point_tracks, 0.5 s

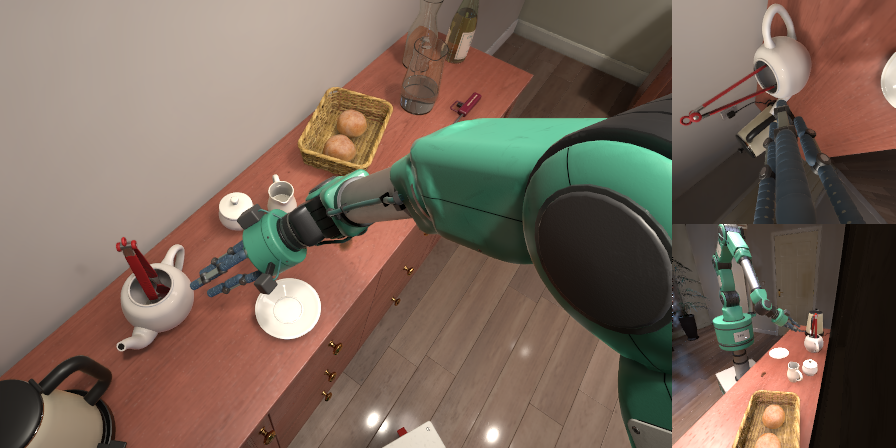R -238 107 816, -81 45 38, 43 -1 90, 30. Camera 930, 6 -56 -83
0: (253.6, 253.5, 0.770)
1: (195.9, 282.8, 0.793)
2: (214.7, 279.4, 0.838)

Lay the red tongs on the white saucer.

0: (240.8, 261.2, 0.812)
1: (173.6, 279.6, 0.796)
2: (186.0, 279.6, 0.845)
